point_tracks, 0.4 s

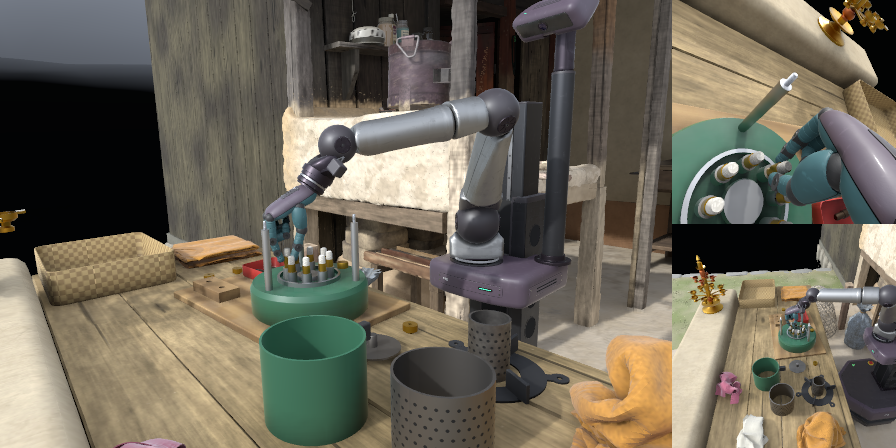R -96 60 898, 3 98 19, -97 8 -23, 3, tips 15 34 125, 16 59 126, 7 44 64, -10 42 57, -22 41 52. Base. Camera 347, -4 -98 -19
0: (282.3, 192.4, 0.875)
1: (291.6, 253.1, 0.900)
2: (279.9, 254.2, 0.895)
3: (0.015, 0.034, 0.125)
4: (0.016, 0.059, 0.126)
5: (0.007, 0.044, 0.064)
6: (-0.010, 0.042, 0.057)
7: (-0.022, 0.041, 0.052)
base: (0.000, 0.000, 0.000)

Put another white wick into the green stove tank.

0: (282.7, 196.9, 0.877)
1: (291.3, 257.4, 0.902)
2: (280.9, 258.5, 0.897)
3: (0.016, 0.044, 0.122)
4: (0.018, 0.049, 0.123)
5: (0.006, 0.044, 0.064)
7: (-0.021, 0.040, 0.053)
